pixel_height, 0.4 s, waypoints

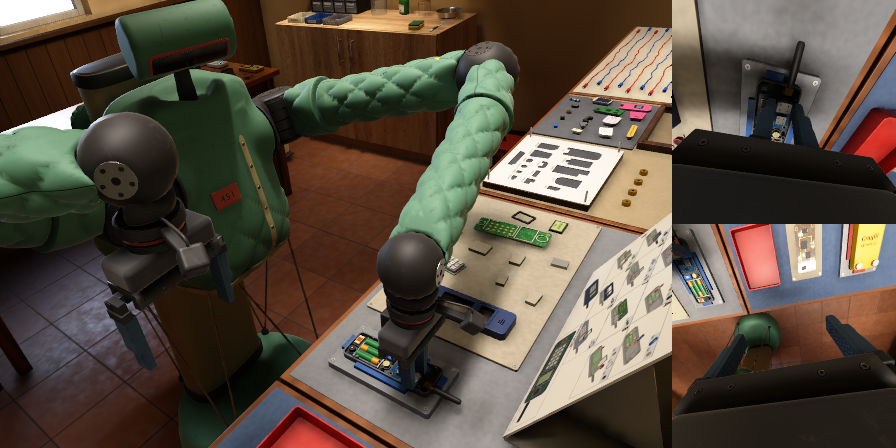R -214 400 434, 0 100 0, -57 0 -82, 110. L 53 630 534, 0 100 0, -61 0 -79, 24. Camera 659, -6 54 84, 99 11 0

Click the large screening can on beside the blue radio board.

R186321260 L413365042500500500500
